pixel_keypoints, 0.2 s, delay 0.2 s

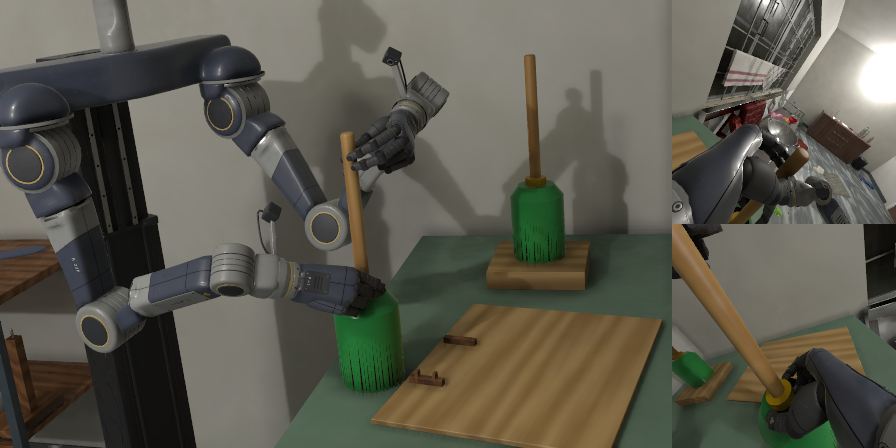R 44 106 1484, 51 22 83, 85 3 -53, 30, tips 17 16 124, 15 78 125, 6 44 74, -10 40 66, -21 39 60. L 26 -106 1427, -82 53 -23, -39 -21 90, 16, tips 15 -31 124, 23 -62 126, 5 -63 125, -10 -43 56, -22 -42 51. Base. Camera 1491, -11 -95 -28

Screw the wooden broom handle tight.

R490588504512606504540611503t484499499i496504500m500500500r500499500l500500500 L585354457518398493516403502t504469486i498516493m500513494r500500500l500500500 B500500500
